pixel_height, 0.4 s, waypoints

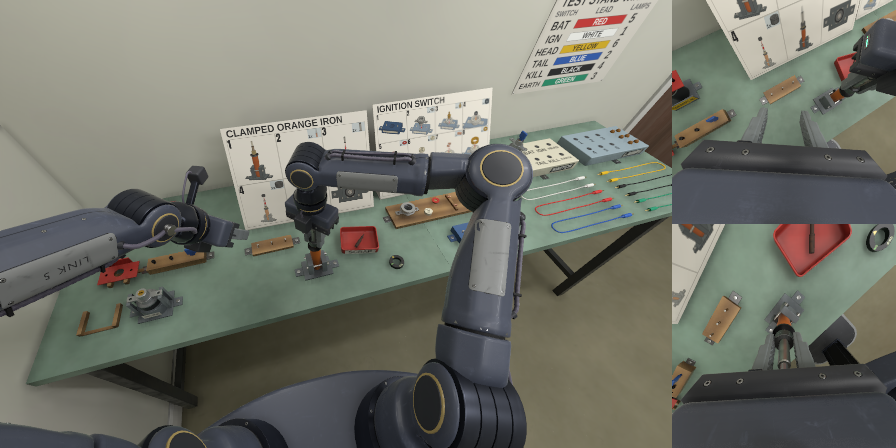R -53 557 416, 0 100 0, 87 0 -50, 25. L -224 483 382, 19 82 54, 94 0 -34, 46. Base. Camera 695, 0 77 64, 100 0 0

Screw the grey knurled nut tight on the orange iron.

R314238138500605499475 L232230212500500500500 B500500500
